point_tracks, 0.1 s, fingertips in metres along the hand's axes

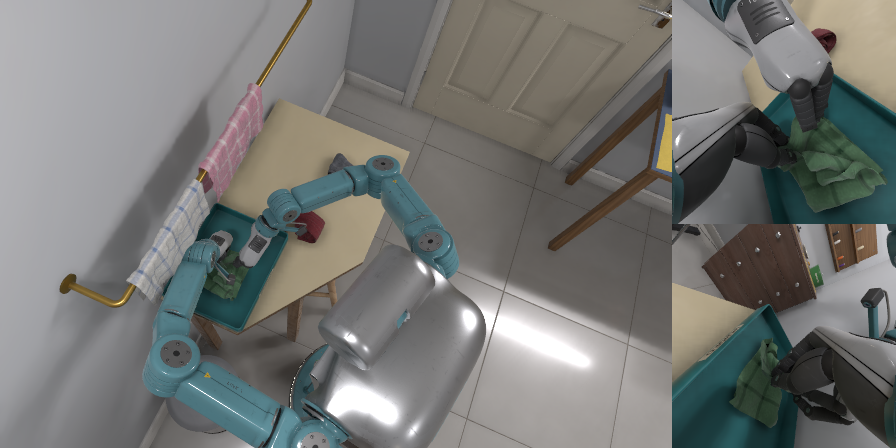R -255 99 1389, -48 28 83, -41 77 -49, 0, tips 15 39 125, 21 50 125, 4 47 126. L -316 92 1387, -24 48 85, -30 79 -53, 0, tips 14 -39 126, 22 -50 125, 4 -51 126. Base. Camera 2213, 10 -40 -91
0: (257.2, 248.9, 1.289)
1: (243.4, 256.3, 1.394)
2: (239.8, 262.2, 1.384)
3 thumb: (0.015, 0.039, 0.125)
4 index: (0.021, 0.050, 0.125)
5 middle: (0.004, 0.047, 0.126)
10: (221.2, 236.7, 1.285)
11: (217.4, 259.8, 1.381)
12: (220.5, 253.7, 1.392)
13 thumb: (0.014, -0.039, 0.126)
14 index: (0.022, -0.050, 0.125)
15 middle: (0.004, -0.051, 0.126)
base: (0.000, 0.000, 0.000)

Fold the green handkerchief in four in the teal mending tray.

0: (259.8, 246.7, 1.308)
1: (245.4, 255.3, 1.411)
2: (241.9, 261.2, 1.401)
3 thumb: (0.016, 0.052, 0.120)
4 index: (0.020, 0.041, 0.122)
5 middle: (0.005, 0.043, 0.123)
10: (224.2, 234.0, 1.304)
11: (219.3, 258.5, 1.396)
12: (222.4, 252.6, 1.408)
13 thumb: (0.016, -0.054, 0.121)
14 index: (0.020, -0.040, 0.123)
15 middle: (0.005, -0.047, 0.123)
